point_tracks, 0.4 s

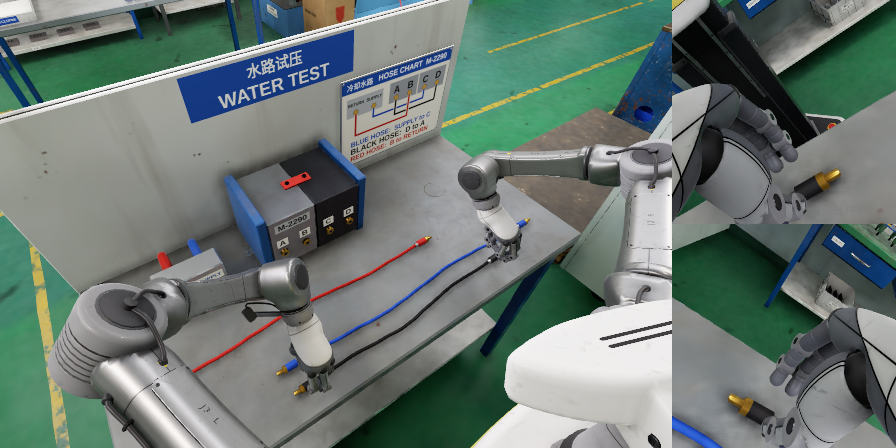R 436 67 1043, 7 64 76, 57 60 -56, 29, tips 15 28 134, 26 73 135, 6 73 135, -11 44 71. L -58 322 820, -4 71 71, -56 -60 57, 29, tips 15 -28 134, 26 -73 135, 6 -73 135, -11 -43 72. Base. Camera 876, -1 -67 -74
0: (508.1, 219.1, 0.951)
1: (489.0, 242.2, 1.057)
2: (503.5, 253.8, 1.029)
3: (0.015, 0.028, 0.134)
4: (0.026, 0.073, 0.135)
5: (0.006, 0.073, 0.135)
6: (-0.011, 0.044, 0.071)
10: (307.3, 347.5, 0.735)
11: (301.9, 365.1, 0.834)
12: (313.9, 384.1, 0.806)
13: (0.015, -0.028, 0.134)
14: (0.026, -0.073, 0.135)
15: (0.006, -0.073, 0.135)
16: (-0.011, -0.043, 0.072)
base: (0.000, 0.000, 0.000)

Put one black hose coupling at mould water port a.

0: (504.9, 227.8, 0.978)
1: (486.4, 249.5, 1.083)
2: (500.3, 261.0, 1.056)
3: (0.014, 0.028, 0.134)
10: (307.3, 356.0, 0.760)
11: (301.9, 372.0, 0.859)
12: (313.8, 390.7, 0.831)
15: (0.006, -0.073, 0.136)
